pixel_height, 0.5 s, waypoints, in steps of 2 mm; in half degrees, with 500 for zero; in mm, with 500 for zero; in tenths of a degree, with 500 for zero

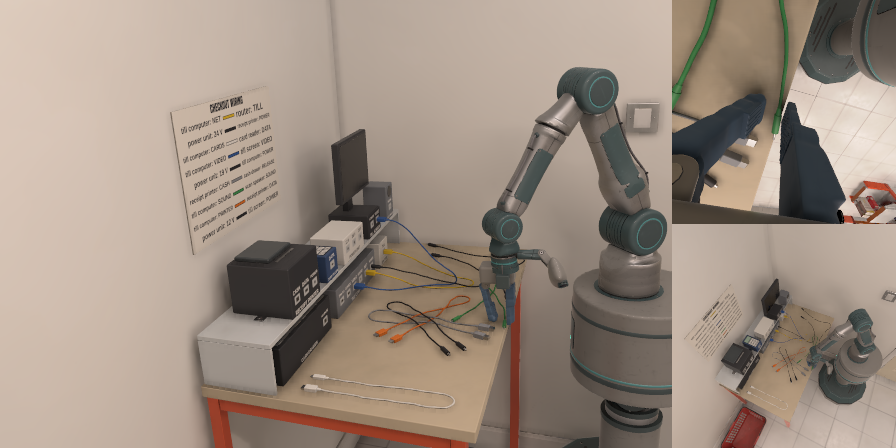R 375 760 1451, 5 100 -2, 93 -6 -37, 24. Base. Camera 1594, -2 31 95, 100 8 0

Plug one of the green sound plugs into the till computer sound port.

R507319414500500500491 B500500500
